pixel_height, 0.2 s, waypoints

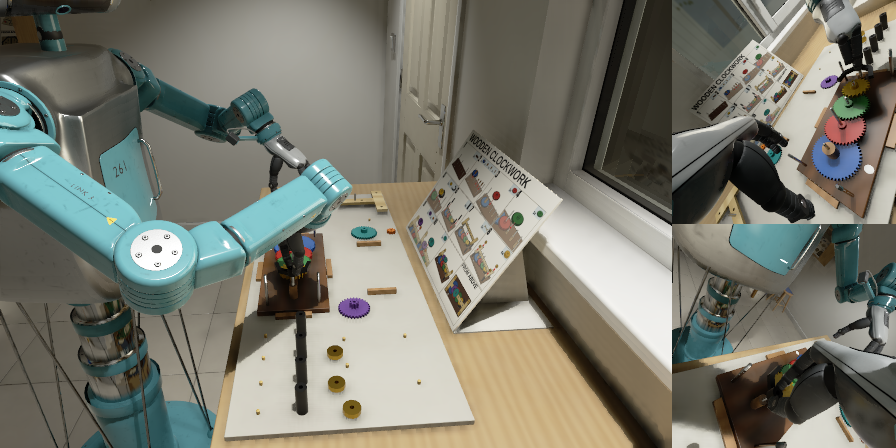R -89 470 750, 0 100 -1, -53 1 85, 4, tips 15 33 124, 16 59 125, 6 45 63. L -110 430 1011, 0 100 0, -93 0 36, 80, tips 15 1 124, 24 -94 125, 6 -94 125. Base. Camera 564, 0 45 89, 100 1 0

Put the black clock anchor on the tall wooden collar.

R292267090500500500496t501512496i502488496m500500501 L291193135500499500500t500500500i500500500m500500500 B500501500
